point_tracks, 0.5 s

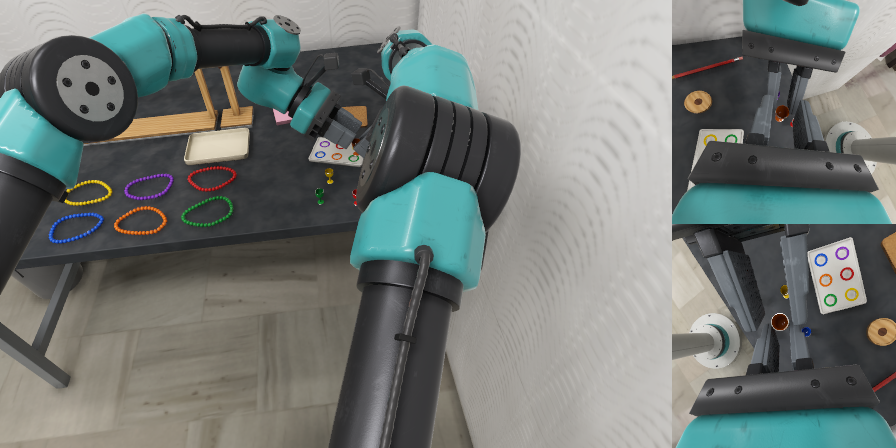R 59 -150 826, -56 37 74, 34 -71 61, 17. L 26 -174 816, 85 52 13, -34 72 -61, 28. Camera 1431, -6 -67 -74
0: (407.9, 110.4, 0.737)
1: (362.7, 151.4, 0.815)
2: (368.3, 139.9, 0.837)
10: (294.6, 97.2, 0.800)
11: (344.3, 139.4, 0.801)
12: (352.5, 124.7, 0.830)

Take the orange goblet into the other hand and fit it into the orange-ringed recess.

0: (407.9, 110.3, 0.737)
1: (362.8, 151.2, 0.815)
2: (368.3, 140.1, 0.837)
10: (297.9, 99.7, 0.802)
11: (347.5, 141.8, 0.803)
12: (355.5, 127.1, 0.832)
